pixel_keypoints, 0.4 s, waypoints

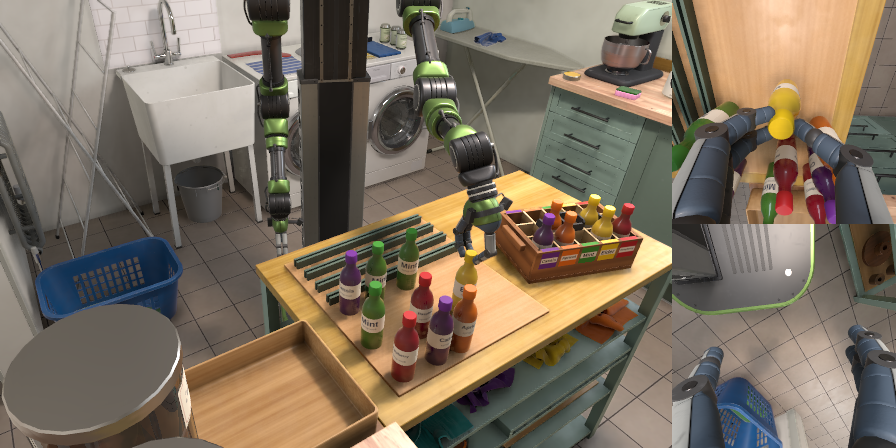R -205 93 1930, 0 88 48, 15 48 -87, 126, tips 0 -75 146, 12 74 147, -12 74 147. L 306 68 1148, -4 81 59, 47 54 -70, 16, tips 0 16 144, 12 -18 146, -12 -17 146. Base. Camera 1731, 1 -83 -56

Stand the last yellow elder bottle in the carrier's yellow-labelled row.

R444494500444521500446551500i500500500m500500500 L652421453644498459638490451t500478490i500518493m500518492 B500500500
